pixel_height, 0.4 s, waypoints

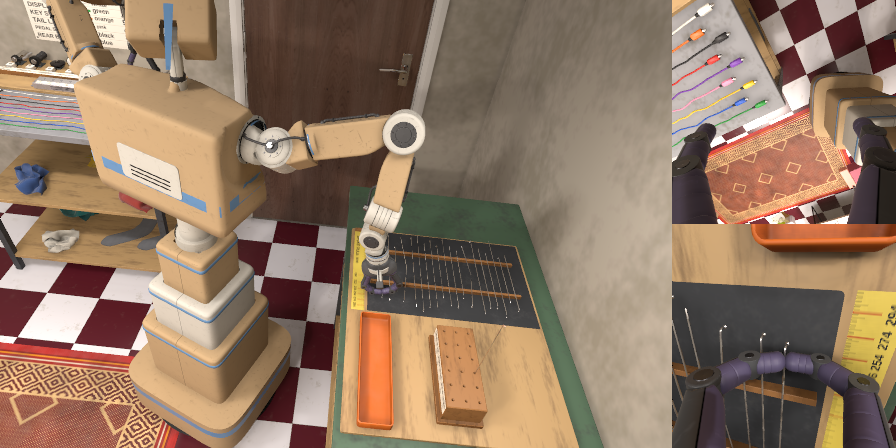R 224 1015 827, 24 97 -2, -97 24 7, 0, tips 0 -7 130, 0 8 131. L -597 785 1540, 0 100 0, 88 0 -47, 126, tips 0 75 146, 0 -74 147. Base. Camera 1030, 6 68 73, 100 -9 0

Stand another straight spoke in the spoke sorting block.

R382292020501500503500t500503498i500493496 L145078245500500500500
